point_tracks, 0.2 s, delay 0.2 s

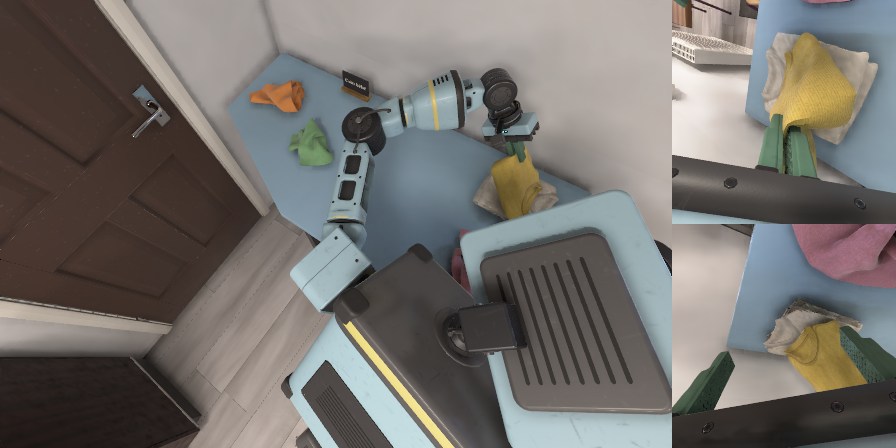R 563 40 758, 14 -15 98, -99 5 14, 110. L 476 -176 828, 56 60 57, -59 -19 78, 4. Base. Camera 1746, -10 -38 -92
0: (606.5, 251.6, 0.640)
1: (601.4, 238.6, 0.748)
2: (541.7, 240.7, 0.767)
10: (505.9, 119.3, 0.760)
11: (512.8, 155.5, 0.838)
12: (522.5, 155.7, 0.819)
base: (0.000, 0.000, 0.000)

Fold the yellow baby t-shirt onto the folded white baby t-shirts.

0: (583.7, 259.7, 0.636)
1: (590.5, 246.0, 0.734)
2: (528.5, 238.2, 0.763)
10: (530.6, 112.7, 0.705)
11: (524.4, 150.3, 0.800)
12: (535.6, 152.0, 0.783)
